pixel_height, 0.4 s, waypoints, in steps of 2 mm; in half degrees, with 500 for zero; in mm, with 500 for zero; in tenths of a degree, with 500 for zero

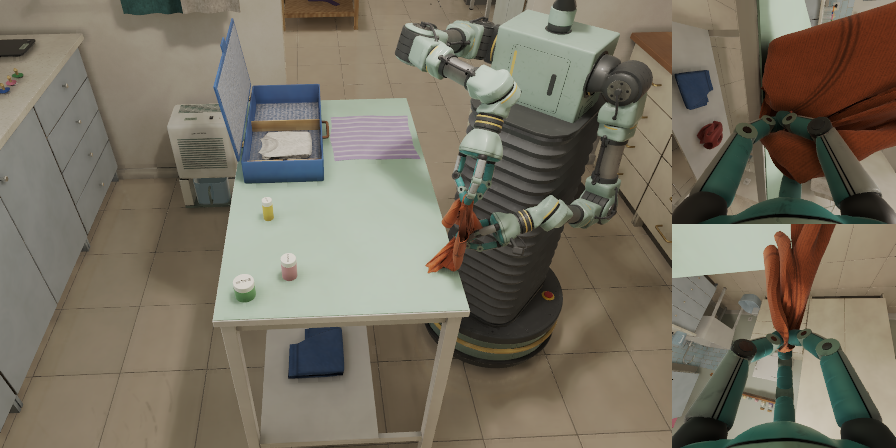R 289 748 939, -26 80 -54, 81 -13 -57, 1, tips 0 -5 147, 7 7 147, -8 6 149. L 330 980 1040, -95 28 -16, -15 -83 -54, 6, tips 0 -2 144, -6 -10 144, -13 13 146. Base. Camera 1855, 0 66 75, 100 1 0

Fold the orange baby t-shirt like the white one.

R467195554500500500548t500532476i463477463m539476460 L462240438500512500549t500473478i474529466m548507461 B500500500
